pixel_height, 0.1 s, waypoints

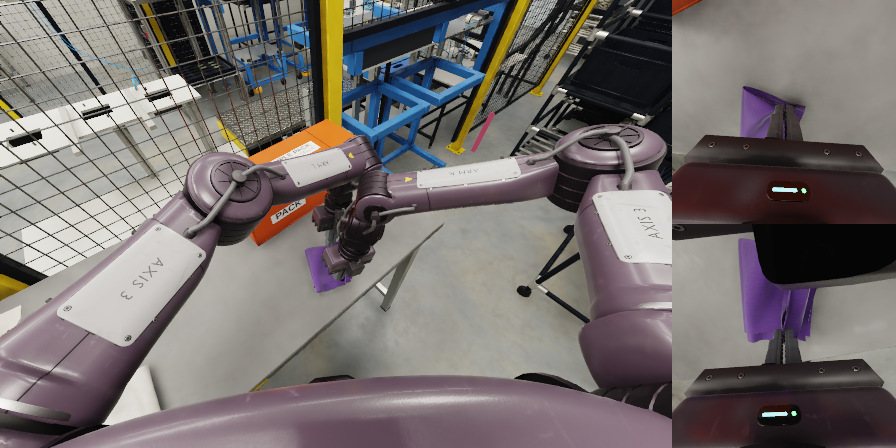R 7 594 285, -22 97 -3, 89 21 40, 4. L -16 593 387, -15 97 -17, 89 20 40, 3. Base. Head -6 53. Camera 627, 0 80 60, 100 0 0

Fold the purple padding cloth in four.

R338275031499500500496 L329239035501500500497 B500500500 E503500
